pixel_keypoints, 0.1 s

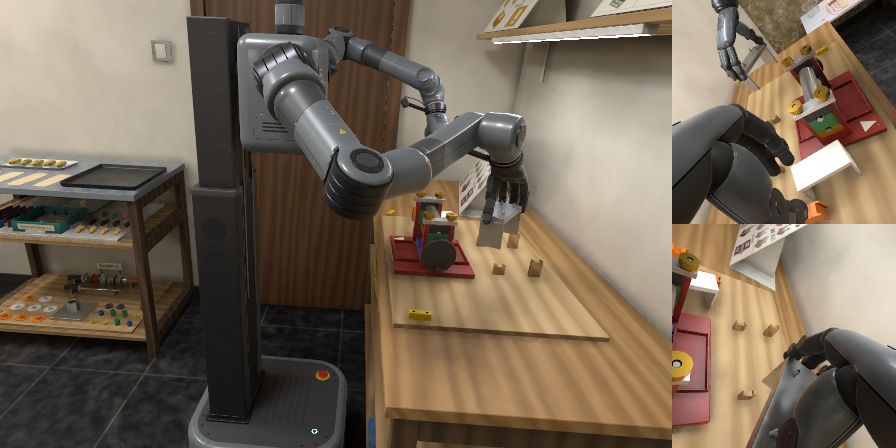R 367 -27 998, -3 93 37, 63 -27 72, 96, tips 17 -16 120, 30 111 121, 6 109 123, -18 109 120. L 298 -201 1347, -4 93 37, -21 -37 91, 35, tips 17 -21 123, 26 -72 124, 6 -72 124, -13 -40 67. Base. Camera 1283, 4 -93 -37

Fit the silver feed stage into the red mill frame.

R645384524630469523642452524t499509502i499491504m500494501r500495501 L600341500591398503600405497t500500500i500501500m500500500r500500500 B500500500
